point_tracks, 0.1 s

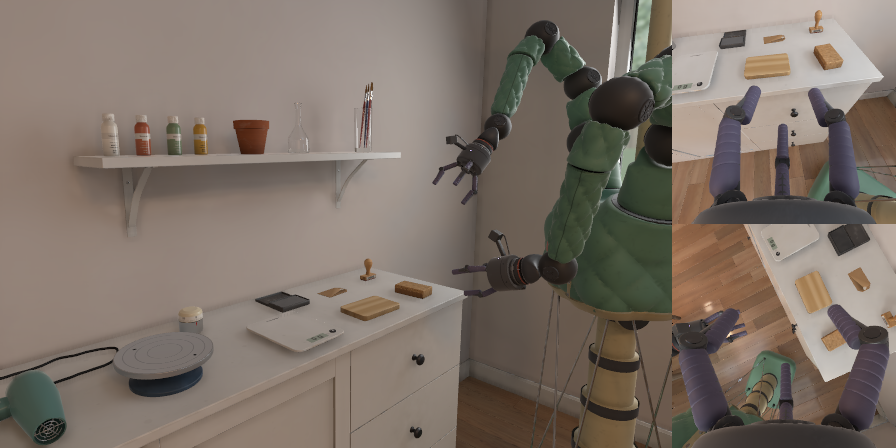R 325 -94 1293, -61 78 -15, -67 -40 63, 102. L 335 140 1171, -59 19 78, 63 -50 60, 62. Camera 726, 0 -99 -17
0: (472.9, 158.1, 1.310)
1: (467.3, 197.8, 1.254)
2: (432.0, 182.7, 1.331)
10: (505.9, 272.1, 1.077)
11: (471.8, 268.4, 1.195)
12: (457.3, 286.5, 1.146)

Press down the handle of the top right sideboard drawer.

0: (471.4, 175.7, 1.291)
1: (466.4, 217.7, 1.239)
2: (430.2, 200.6, 1.312)
10: (499.3, 295.7, 1.111)
11: (465.5, 289.4, 1.228)
12: (452.1, 308.5, 1.178)
